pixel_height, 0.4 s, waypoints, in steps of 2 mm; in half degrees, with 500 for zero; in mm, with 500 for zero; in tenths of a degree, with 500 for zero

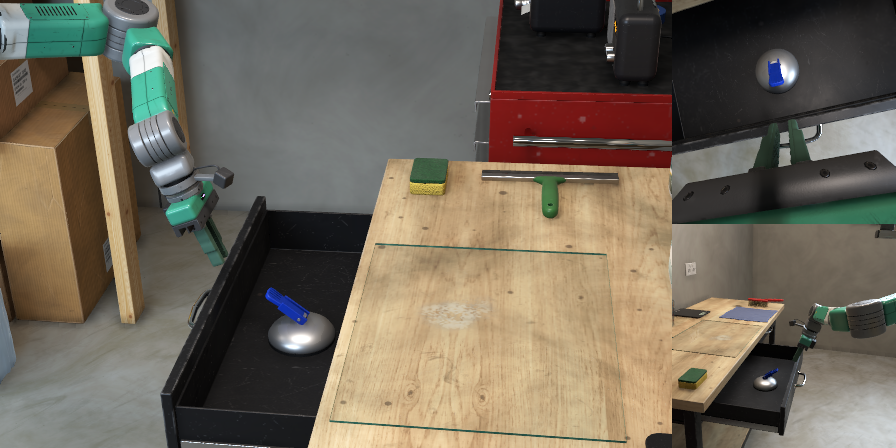R -229 915 1624, 36 93 -6, -16 0 -99, 14. Base. Camera 1820, -2 47 88, 100 4 0

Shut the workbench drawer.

R166267437500500498486
